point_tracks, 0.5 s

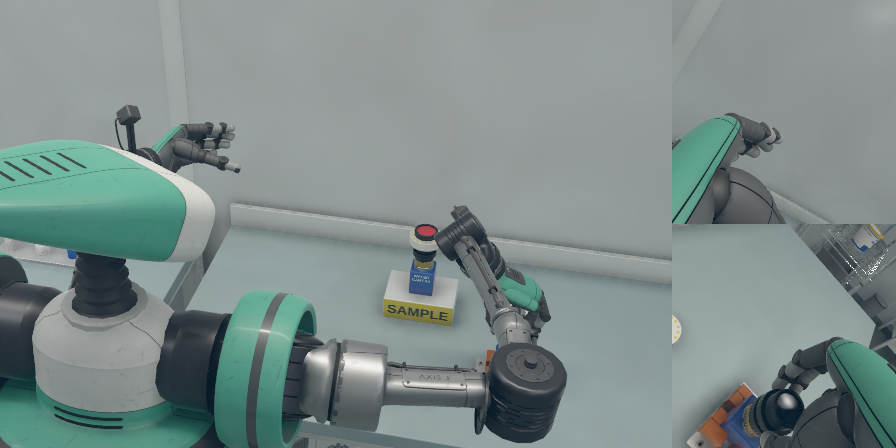R 291 170 1537, -1 83 56, 100 -1 4, 36, tips 14 21 124, 24 72 125, 6 72 125, -10 42 58, -22 41 53. L -170 -122 1497, 96 8 26, 18 57 -81, 96, tips 15 12 123, 21 -106 124, 4 -106 125, -13 -107 122, -28 -104 102. Base. Camera 1126, 1 -82 -57
0: (519.6, 267.7, 1.470)
1: (493.9, 326.0, 1.536)
2: (527.2, 325.4, 1.538)
3: (0.014, 0.021, 0.124)
4: (0.024, 0.072, 0.125)
5: (0.006, 0.072, 0.125)
6: (-0.010, 0.042, 0.058)
7: (-0.022, 0.041, 0.053)
10: (154.1, 139.7, 1.465)
11: (232.6, 165.9, 1.450)
12: (226.5, 129.9, 1.543)
13: (0.015, 0.012, 0.123)
14: (0.021, -0.106, 0.124)
15: (0.004, -0.106, 0.125)
16: (-0.013, -0.107, 0.122)
17: (-0.028, -0.104, 0.102)
base: (0.000, 0.000, 0.000)

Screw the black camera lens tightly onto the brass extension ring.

0: (518.8, 266.9, 1.471)
1: (493.4, 327.0, 1.534)
2: (527.5, 323.7, 1.541)
3: (0.014, 0.020, 0.124)
4: (0.024, 0.073, 0.126)
5: (0.006, 0.073, 0.125)
7: (-0.022, 0.040, 0.053)
10: (154.0, 139.7, 1.466)
11: (232.5, 165.8, 1.450)
12: (226.5, 129.8, 1.544)
